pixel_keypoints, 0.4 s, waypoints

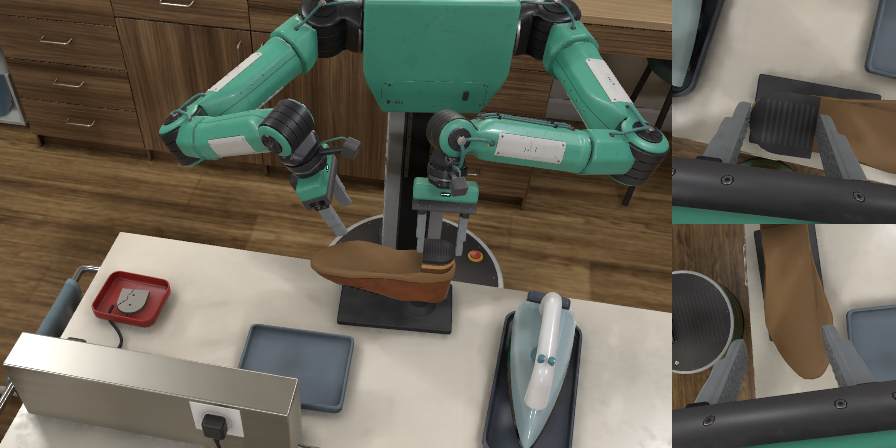R 10 -18 1366, 44 67 60, -10 70 -71, 67. L 187 40 1375, -5 93 35, -99 -8 8, 58. Camera 1180, -1 -71 -71

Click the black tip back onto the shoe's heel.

R474413500507460500502509500 L607445507583537507620542507
